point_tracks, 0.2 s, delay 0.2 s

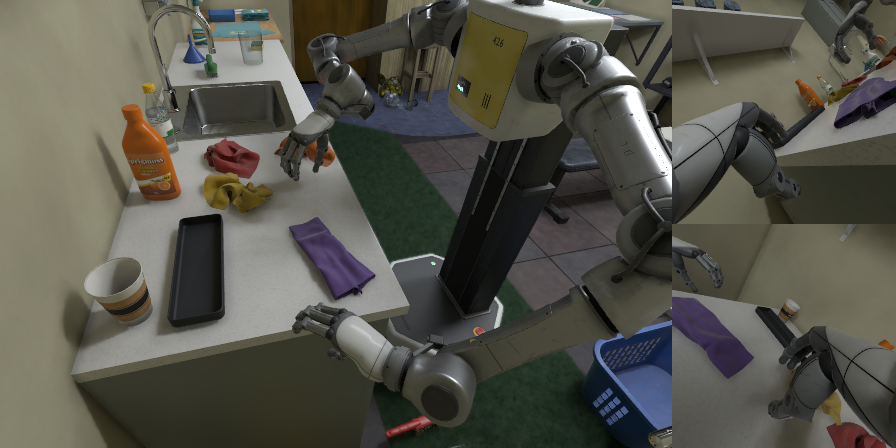R -76 -136 881, -17 83 53, -69 28 -67, 60, tips 12 13 134, 25 89 136, 6 89 135, -12 89 131. L -28 204 635, -63 29 72, 59 78 21, 69, tips 12 -8 134, 25 -94 135, 6 -94 135, -11 -94 131. Base. Camera 1505, 3 -75 -66
0: (311.4, 123.5, 0.818)
1: (316.3, 167.1, 0.908)
2: (292.9, 172.7, 0.854)
3: (0.012, 0.013, 0.134)
4: (0.025, 0.089, 0.136)
5: (0.006, 0.089, 0.135)
6: (-0.012, 0.089, 0.131)
10: (365.4, 329.9, 0.548)
11: (334.4, 351.2, 0.644)
12: (305.2, 316.6, 0.625)
13: (0.012, -0.008, 0.134)
14: (0.025, -0.094, 0.135)
15: (0.006, -0.094, 0.135)
16: (-0.011, -0.094, 0.131)
base: (0.000, 0.000, 0.000)

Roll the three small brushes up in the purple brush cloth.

0: (311.2, 123.7, 0.817)
1: (316.1, 167.3, 0.907)
2: (292.7, 172.9, 0.854)
3: (0.013, 0.013, 0.134)
6: (-0.012, 0.088, 0.131)
10: (365.5, 301.2, 0.535)
11: (335.0, 329.9, 0.626)
12: (306.5, 303.6, 0.611)
13: (0.013, -0.017, 0.134)
14: (0.025, -0.084, 0.135)
15: (0.006, -0.084, 0.135)
16: (-0.011, -0.085, 0.131)
